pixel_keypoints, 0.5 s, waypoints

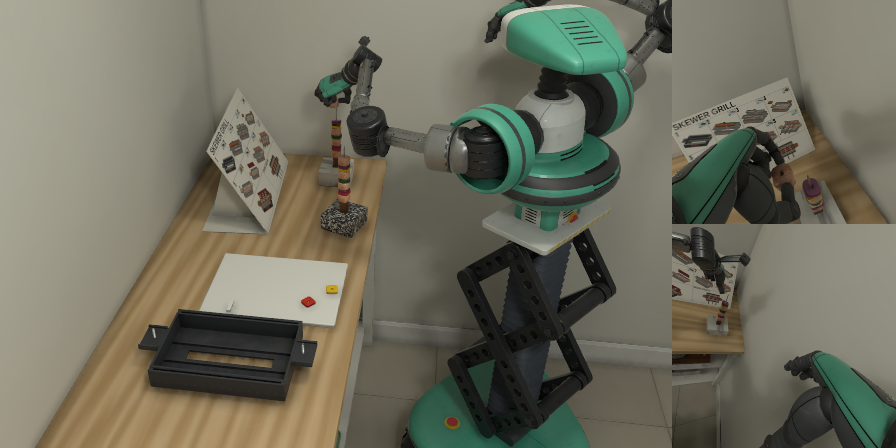R 467 -496 1992, 0 83 56, -66 -42 63, 96, tips 15 -12 123, 21 106 124, 4 106 125, -13 107 122, -28 104 102. L -7 -358 2147, 5 57 82, 99 7 -11, 14, tips 18 -26 107, 18 -65 108, 6 -45 63, -10 -42 56, -22 -42 51. Base. Camera 1182, -1 -83 -56

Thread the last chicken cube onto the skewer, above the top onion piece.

R673165500 L496272503501316503495316503t501487494i502515493m500500500r500500500l501501500 B500500500
